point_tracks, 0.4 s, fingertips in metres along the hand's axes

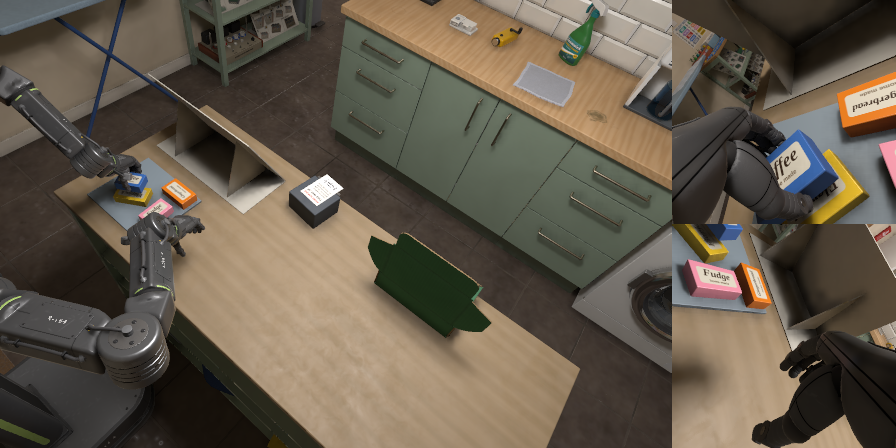R -386 45 1092, 5 59 80, 9 -80 59, 58, tips 13 4 105, 17 75 105, 4 75 105, -11 75 102, -23 77 91. L -599 -129 1244, -11 58 81, -16 79 -59, 45, tips 13 -8 104, 18 -66 105, 3 -66 105, -10 -66 102, -23 -65 92. Base. Camera 1918, 12 -58 -81
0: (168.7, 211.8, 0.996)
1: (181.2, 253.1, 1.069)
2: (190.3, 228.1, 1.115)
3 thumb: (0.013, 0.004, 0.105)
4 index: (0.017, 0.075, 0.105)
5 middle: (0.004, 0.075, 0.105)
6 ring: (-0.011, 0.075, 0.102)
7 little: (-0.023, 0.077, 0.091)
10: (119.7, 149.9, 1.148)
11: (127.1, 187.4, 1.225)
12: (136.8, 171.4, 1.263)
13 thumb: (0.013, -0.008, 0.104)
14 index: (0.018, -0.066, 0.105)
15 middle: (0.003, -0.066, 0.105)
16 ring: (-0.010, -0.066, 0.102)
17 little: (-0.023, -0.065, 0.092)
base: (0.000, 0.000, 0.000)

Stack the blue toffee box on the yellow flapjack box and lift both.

0: (168.7, 211.8, 0.996)
1: (181.2, 253.1, 1.069)
2: (190.4, 228.1, 1.115)
3 thumb: (0.013, 0.005, 0.105)
7 little: (-0.023, 0.076, 0.091)
10: (116.2, 153.1, 1.141)
11: (125.1, 188.8, 1.223)
12: (131.8, 176.1, 1.252)
13 thumb: (0.011, -0.028, 0.102)
14 index: (0.017, -0.056, 0.104)
15 middle: (0.003, -0.060, 0.104)
16 ring: (-0.011, -0.063, 0.102)
17 little: (-0.022, -0.064, 0.092)
